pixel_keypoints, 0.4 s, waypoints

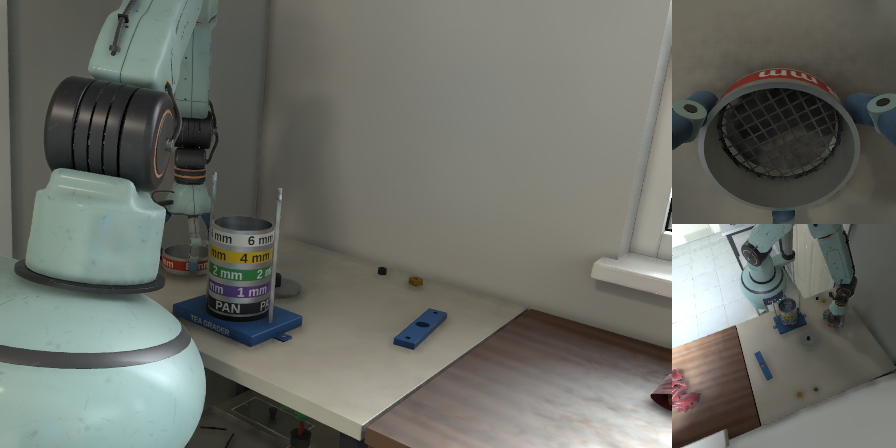R -296 63 1280, -9 97 24, -41 -26 87, 92, tips 0 -56 147, 45 26 147, -48 27 147. Base. Camera 1168, 10 -97 -23

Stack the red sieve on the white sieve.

R363355447366458451354442445t500513500i480489497m519490498 B500500500
